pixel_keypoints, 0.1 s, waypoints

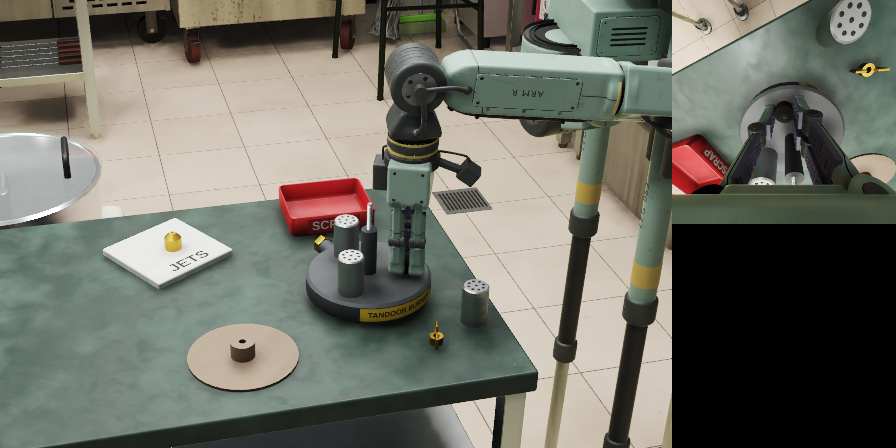R 93 40 1451, 0 87 50, -16 49 -86, 21. Base. Camera 803, 0 -87 -49

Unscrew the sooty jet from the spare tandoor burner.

R574422499571540493570551505 B500500500
